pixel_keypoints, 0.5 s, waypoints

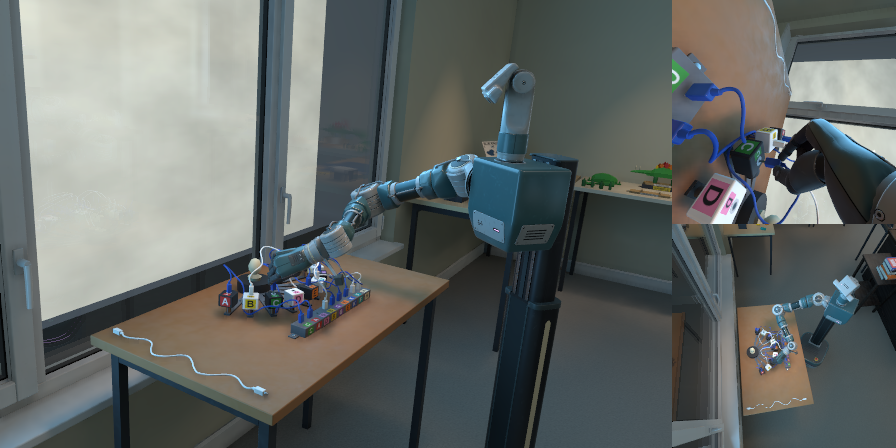R -175 163 1665, -51 47 72, -78 11 -62, 1, tips 16 36 124, 16 58 125, 6 45 63, -10 43 56, -22 42 51. Base. Camera 714, 7 -96 -26

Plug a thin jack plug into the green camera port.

R458560502441585500437587504t501513496i502487495m500500500r500499500l501499500
